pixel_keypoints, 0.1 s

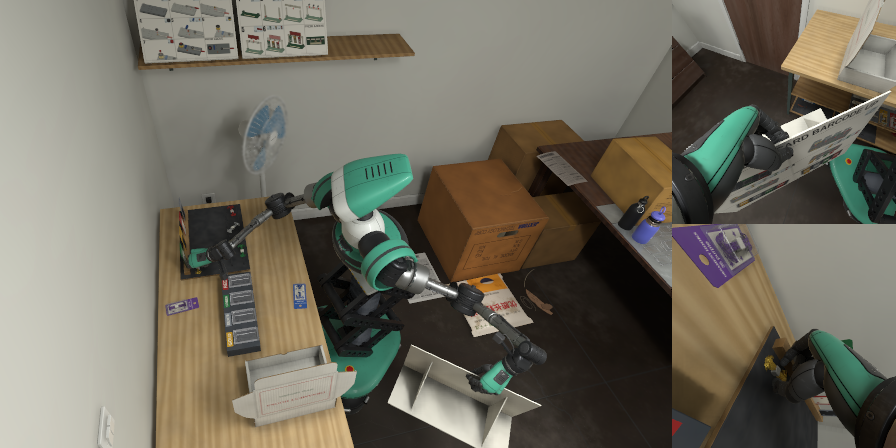R -591 179 1907, -31 26 91, -93 11 -35, 12, tips 15 27 124, 15 65 125, 6 43 74, -10 40 66, -22 39 60. L 432 485 1428, -35 22 91, 54 -75 39, 0, tips 15 -39 124, 20 -52 126, 5 -52 125, -12 -50 122, -27 -48 109. Base. Camera 1553, 7 -70 -71

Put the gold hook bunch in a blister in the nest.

R362554502363561501360562503t499502500i500496500m500500500r500500500l500500500 L658730499635720499632729499t503471486i499521490m500503499r501504498l500500500 B500500500
